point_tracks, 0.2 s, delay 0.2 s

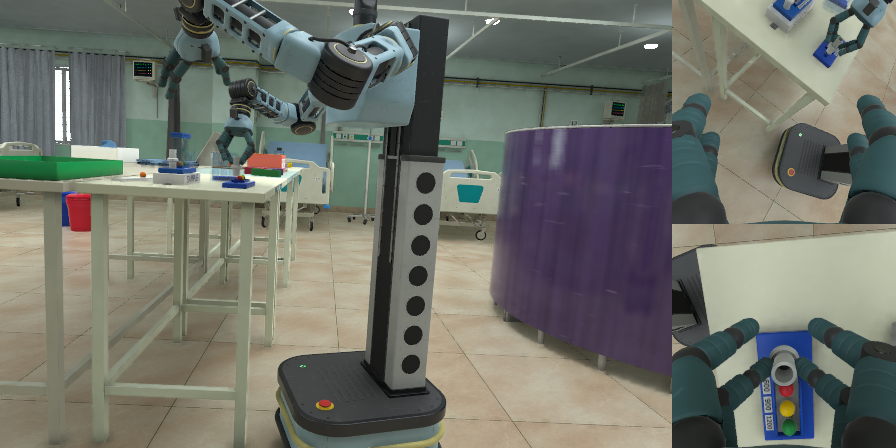R -301 -194 1470, -7 98 -19, -100 -6 4, 38, tips 19 -27 131, 19 27 131, -19 15 129, -19 -16 129. L -304 -310 1068, -26 52 81, 80 -35 49, 112, tips 19 66 131, 19 -66 131, -19 -66 131, -19 66 131. Base. Camera 896, 6 -99 -14
0: (238.7, 120.2, 1.494)
1: (243.9, 158.4, 1.469)
2: (224.7, 157.3, 1.471)
3: (0.019, -0.027, 0.131)
4: (0.019, 0.027, 0.131)
5: (-0.019, 0.015, 0.129)
6: (-0.019, -0.016, 0.129)
10: (196.5, 34.0, 0.971)
11: (222.3, 73.9, 1.100)
12: (165.3, 86.8, 1.036)
13: (0.019, 0.066, 0.131)
14: (0.019, -0.066, 0.131)
15: (-0.019, -0.066, 0.131)
16: (-0.019, 0.066, 0.131)
base: (0.000, 0.000, 0.000)

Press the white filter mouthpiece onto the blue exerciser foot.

0: (238.5, 121.2, 1.495)
1: (243.7, 159.5, 1.470)
2: (224.7, 158.3, 1.472)
3: (0.019, -0.028, 0.131)
5: (-0.019, 0.002, 0.123)
6: (-0.019, -0.002, 0.123)
10: (196.5, 34.1, 0.971)
11: (222.2, 73.9, 1.100)
12: (165.1, 86.8, 1.036)
